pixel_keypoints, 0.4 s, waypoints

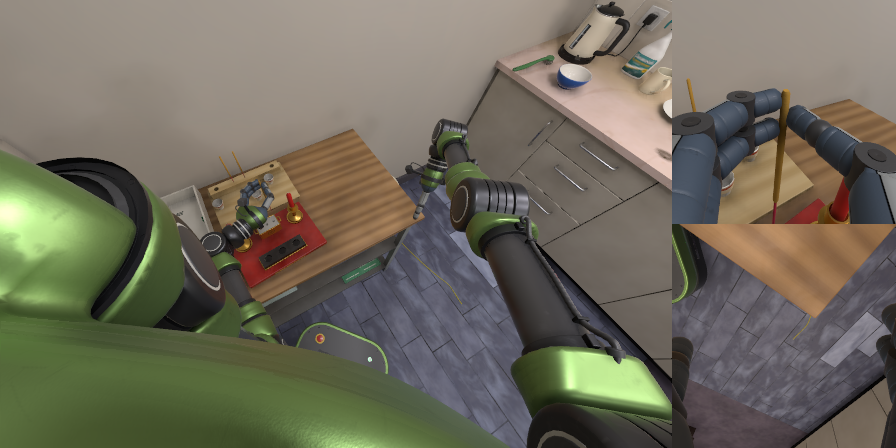R 296 -90 887, 0 47 88, 35 -82 44, 126, tips 0 -75 146, 12 74 147, -12 74 147. L -242 -120 810, 7 -86 51, 100 6 -2, 2, tips 0 10 145, 12 -10 146, -12 -9 147. Base. Camera 911, 0 -47 -88

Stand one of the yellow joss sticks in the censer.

R594427500 L413507484427458483423457484t500496499i500504498m500504498 B500500500
